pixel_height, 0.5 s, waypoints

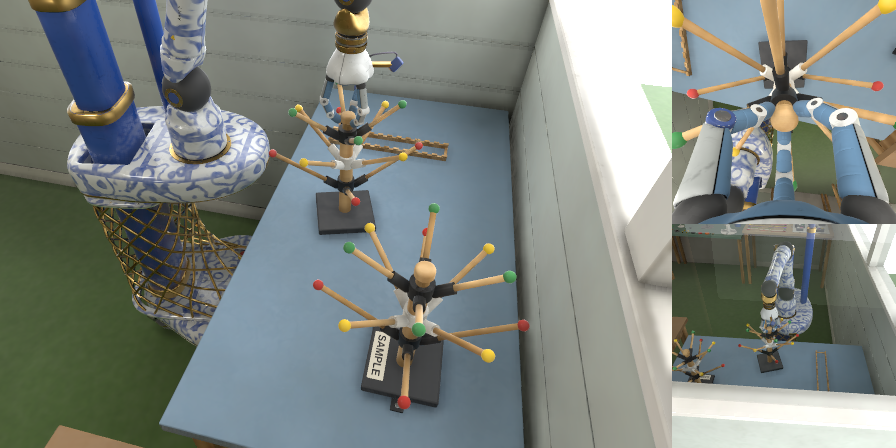R 31 532 844, -1 100 -1, -45 -1 -89, 25, tips 0 -20 145, 18 10 145, -18 11 146. Base. Camera 819, 1 71 70, 100 -1 0

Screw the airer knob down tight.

R347116285500530500485t500526485i466485476m531479475 B500500500
